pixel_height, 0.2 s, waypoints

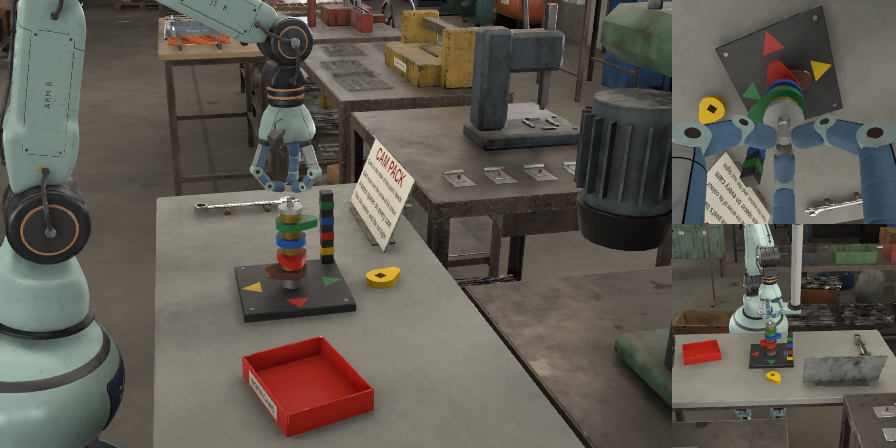R -80 446 1237, 1 100 0, -79 1 62, 14, tips 0 -15 132, 13 8 132, -13 8 132. Base. Camera 640, 0 38 92, 100 0 0

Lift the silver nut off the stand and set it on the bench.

R288187196500500500487t500506496i492495494m508496495
